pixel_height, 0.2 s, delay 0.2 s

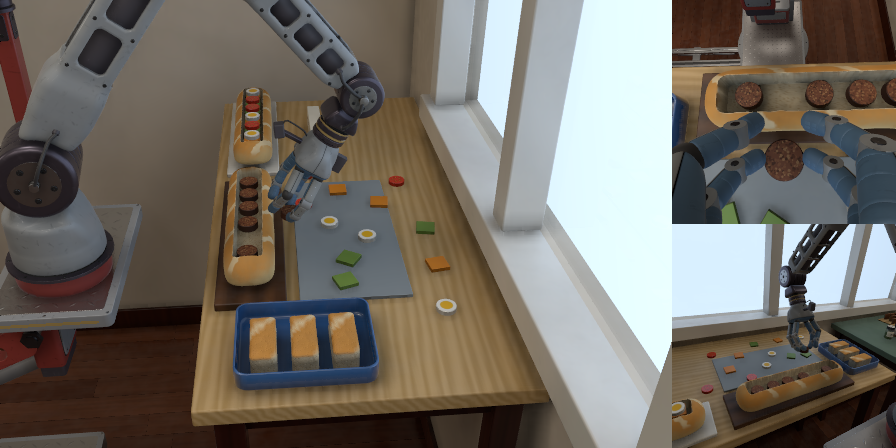R -96 653 1099, -53 85 -5, -9 0 100, 30, tips 18 -23 145, 18 22 146, -18 24 146, -18 -25 146. Base. Camera 779, 0 54 84, 100 0 0

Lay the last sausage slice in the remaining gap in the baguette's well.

R255205124500500500499i500500500m500498500r500503499 B500500500
